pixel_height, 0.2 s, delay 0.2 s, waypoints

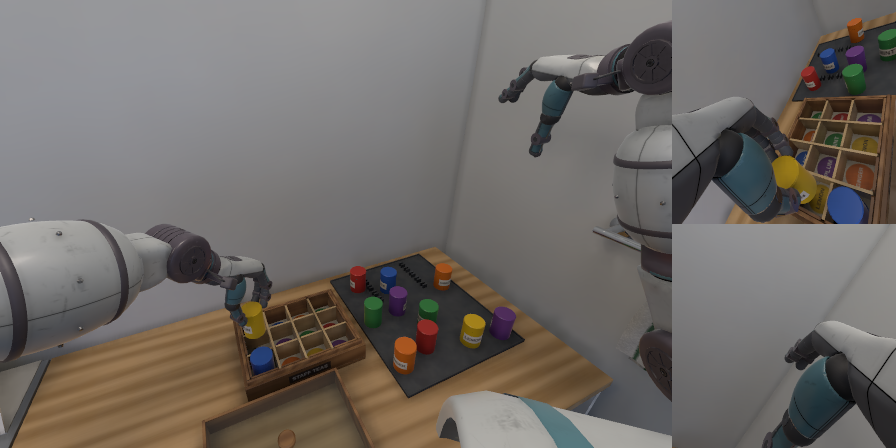R 370 124 645, -7 82 57, -11 -57 81, 119, tips 21 -14 152, 30 130 154, 6 130 155. L -207 495 524, 0 100 1, -37 1 -93, 41, tips 21 -26 153, 34 -87 155, 9 -88 154. Base. Camera 663, -1 48 88, 100 3 0

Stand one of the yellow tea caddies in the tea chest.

R522119539498500500500t500500500i500500500m500500500 L252314147500500500485t502485497i499507499m500508498 B500500499
